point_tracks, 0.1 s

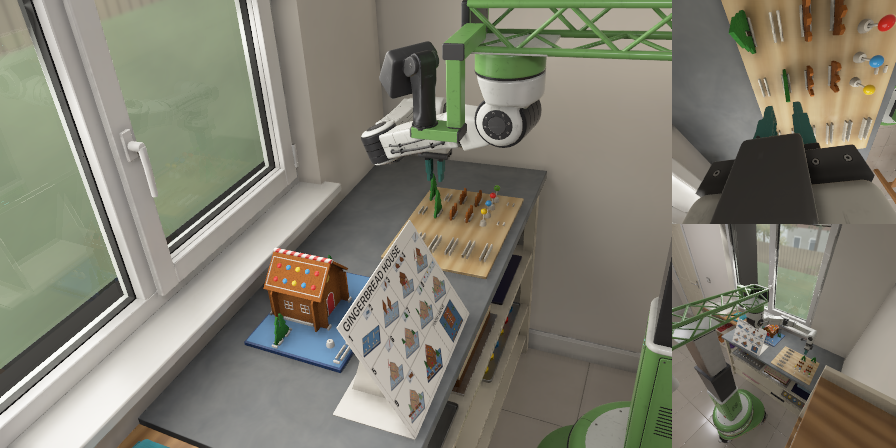R 317 -151 1941, 10 86 50, 89 15 -44, 26. Base. Camera 1052, -11 -85 -52
0: (433.9, 140.7, 1.881)
1: (427.7, 174.7, 1.951)
2: (441.6, 176.4, 1.931)
base: (0.000, 0.000, 0.000)

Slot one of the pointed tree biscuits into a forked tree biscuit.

0: (437.6, 142.3, 1.895)
1: (431.4, 175.8, 1.967)
2: (445.1, 177.5, 1.947)
